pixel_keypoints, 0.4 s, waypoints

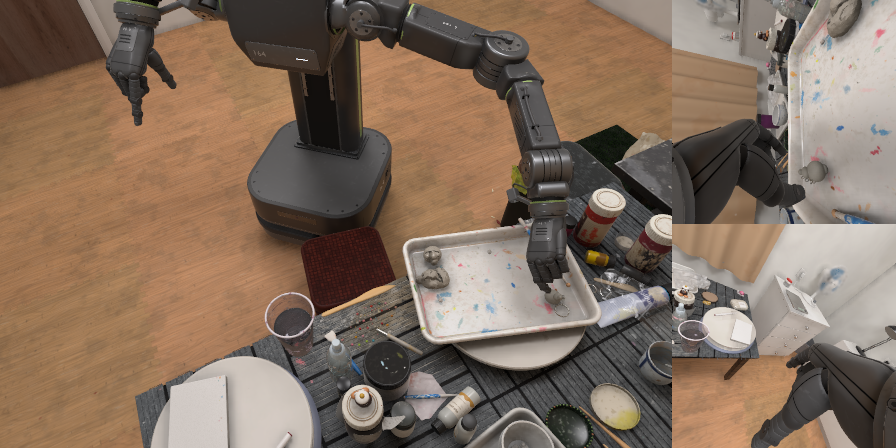R -297 -201 743, 8 62 78, -35 75 -56, 61, tips 13 -11 103, 13 89 104, 5 36 63, -9 34 55, -18 33 50. L 398 99 833, 50 77 38, 58 -63 51, 27, tips 12 -12 105, 13 -66 105, 5 -37 63, -8 -33 56, -18 -33 50. Camera 859, -8 -62 -78

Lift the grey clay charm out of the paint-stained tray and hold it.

R287213500334294502304340498t500500500i500500500m500500500r500500500l501500500 L690532539716590535708614539t500499500i500500500m500500500r500500500l500499500
